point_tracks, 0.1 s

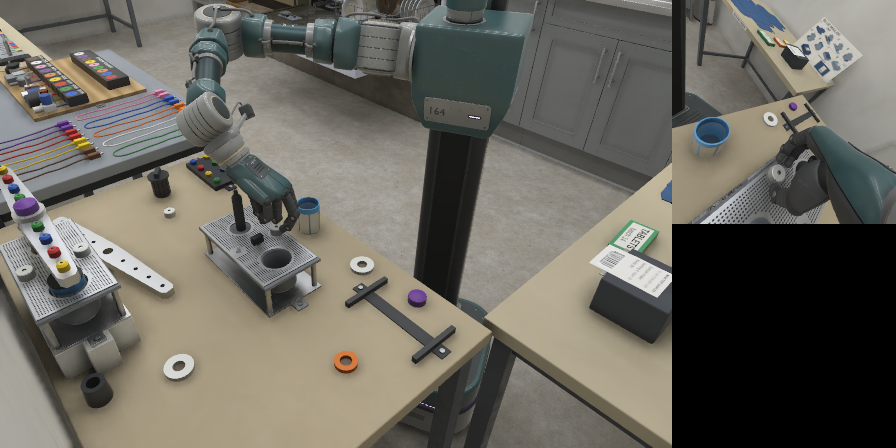R -116 -6 933, 1 79 61, 93 22 -30, 30, tips 15 24 124, 24 69 125, 7 69 125, -10 40 66, -22 39 60. Base. Camera 1458, -1 -80 -60
0: (267.4, 164.5, 0.860)
1: (261.4, 216.7, 0.941)
2: (285.1, 222.6, 0.926)
3: (0.015, 0.024, 0.124)
4: (0.024, 0.069, 0.125)
5: (0.007, 0.069, 0.125)
6: (-0.010, 0.040, 0.066)
7: (-0.022, 0.039, 0.060)
base: (0.000, 0.000, 0.000)

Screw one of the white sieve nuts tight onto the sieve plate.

0: (267.2, 164.9, 0.860)
1: (259.9, 221.4, 0.931)
2: (286.4, 219.1, 0.936)
3: (0.015, 0.024, 0.125)
4: (0.024, 0.068, 0.125)
5: (0.006, 0.069, 0.125)
7: (-0.021, 0.039, 0.060)
